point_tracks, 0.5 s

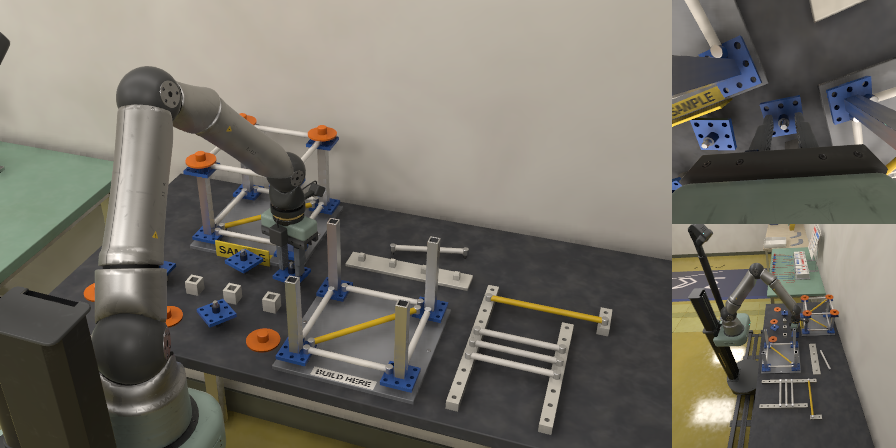R -92 87 1689, 2 84 54, 81 30 -50, 31. Base. Camera 1032, -2 -84 -54
0: (287.6, 216.1, 1.624)
1: (281.3, 261.2, 1.702)
2: (300.5, 269.2, 1.676)
base: (0.000, 0.000, 0.000)

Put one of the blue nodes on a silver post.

0: (287.1, 212.1, 1.618)
1: (286.5, 259.9, 1.688)
2: (294.1, 263.1, 1.678)
